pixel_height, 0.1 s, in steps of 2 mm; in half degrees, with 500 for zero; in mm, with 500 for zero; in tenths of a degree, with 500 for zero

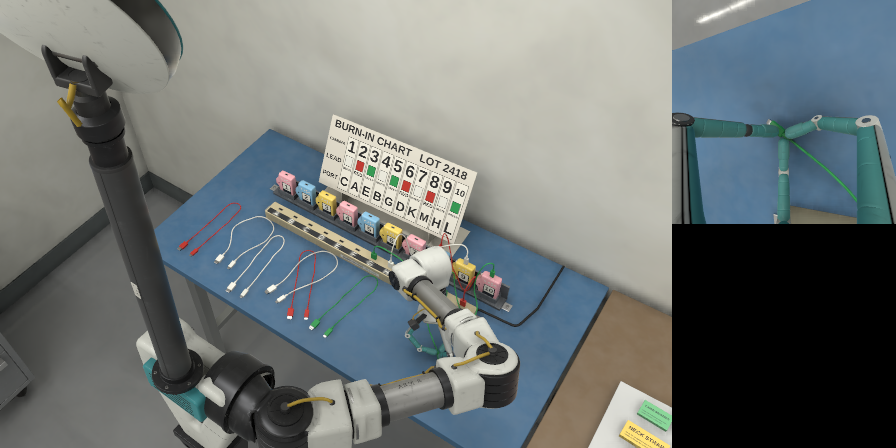R 198 1519 856, 10 94 -32, -27 34 90, 9, tips 0 -14 168, 8 4 167, -8 4 167. Base. Camera 2300, -3 75 66, 100 4 0

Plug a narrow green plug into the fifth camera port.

R438352403500500500497t500505500i500500500m500500500 B500500500
